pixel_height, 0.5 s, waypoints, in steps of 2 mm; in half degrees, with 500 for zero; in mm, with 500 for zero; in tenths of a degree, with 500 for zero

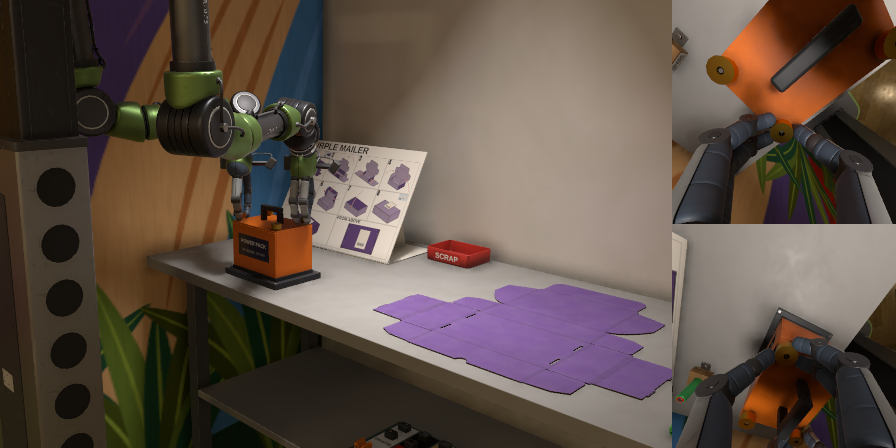R -68 337 1573, 0 100 -1, -24 -1 -97, 18, tips 0 -18 144, 12 17 146, -12 19 146. L -216 339 1603, 0 100 0, -4 0 -100, 19, tips 0 18 145, 12 -18 146, -12 -18 147. Base. Camera 1285, 0 22 98, 100 -1 0

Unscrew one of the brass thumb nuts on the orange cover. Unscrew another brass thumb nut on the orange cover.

R303214474500395500482t500518492i500485495m500485494 L240212473500395501482t500481492i500515494m500517494 B500500500
